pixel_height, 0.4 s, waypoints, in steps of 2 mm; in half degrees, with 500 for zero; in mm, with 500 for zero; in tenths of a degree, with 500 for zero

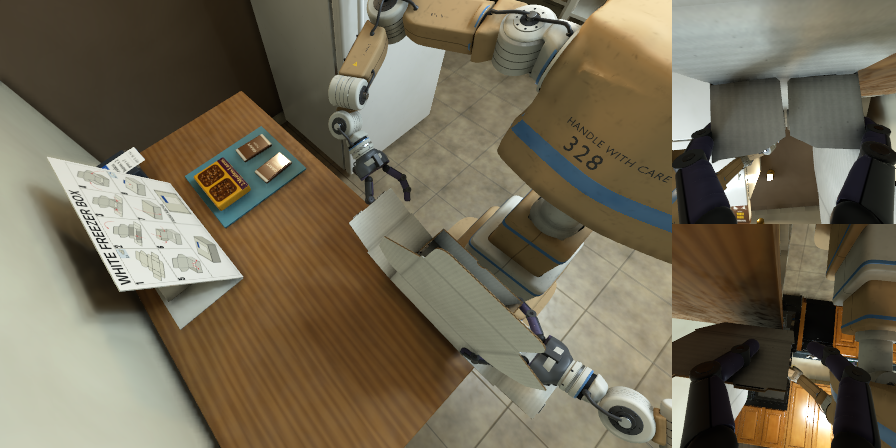R 99 675 395, 51 51 -69, 77 10 63, 56, tips 0 -37 146, 0 35 147. L 273 699 108, -63 38 68, -74 -4 -67, 126, tips 0 87 137, 0 -79 141. Base. Camera 1574, -7 89 45, 100 8 0

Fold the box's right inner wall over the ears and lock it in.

R397206464491483534520t500488499i500508500 L488320437500500500500t500481511i500524509 B500500500
